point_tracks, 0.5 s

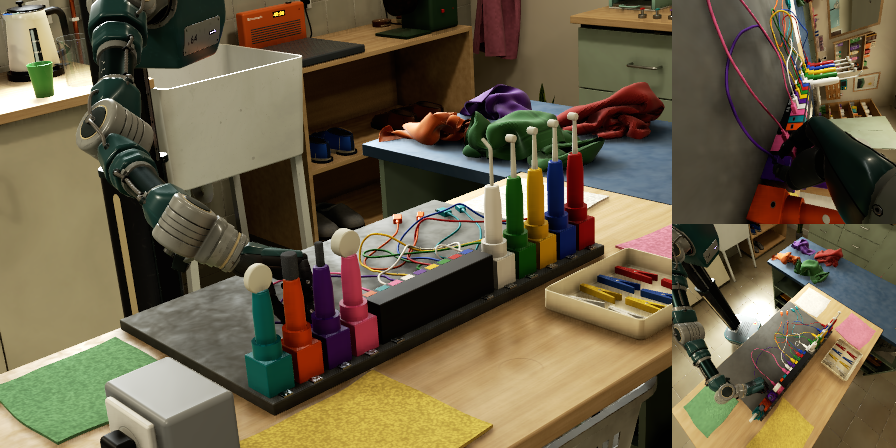R -45 141 1526, 48 87 -13, 76 -34 55, 1, tips 15 34 125, 18 55 125, 6 45 62, -10 43 56, -22 42 50. Base. Camera 710, -8 -94 -34
0: (264.1, 248.1, 1.542)
1: (298.0, 323.2, 1.521)
2: (309.2, 317.5, 1.532)
3: (0.015, 0.034, 0.125)
4: (0.018, 0.055, 0.125)
5: (0.006, 0.045, 0.062)
6: (-0.010, 0.043, 0.056)
7: (-0.022, 0.042, 0.050)
base: (0.000, 0.000, 0.000)

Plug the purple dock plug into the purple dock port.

0: (267.9, 247.8, 1.536)
1: (302.7, 322.6, 1.514)
2: (313.5, 317.1, 1.526)
3: (0.019, 0.070, 0.107)
4: (0.022, 0.023, 0.106)
6: (-0.010, 0.044, 0.056)
